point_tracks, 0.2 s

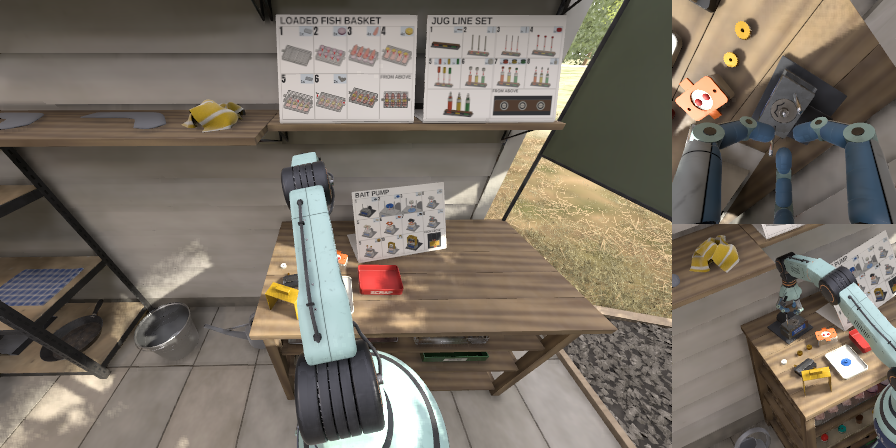R -92 -9 976, -1 79 61, -21 -60 78, 23, tips 0 -20 132, 17 10 132, -17 10 132. Base. Head -90 38. Camera 718, 0 -79 -61
0: (312.3, 197.2, 0.904)
1: (314.5, 223.9, 0.960)
2: (313.2, 218.1, 0.993)
3: (0.000, -0.020, 0.132)
4: (0.017, 0.010, 0.132)
5: (-0.017, 0.010, 0.132)
base: (0.000, 0.000, 0.000)
head: (-1.567, 0.655)

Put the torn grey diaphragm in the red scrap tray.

0: (312.6, 203.0, 0.922)
1: (314.9, 229.0, 0.977)
2: (313.5, 223.1, 1.011)
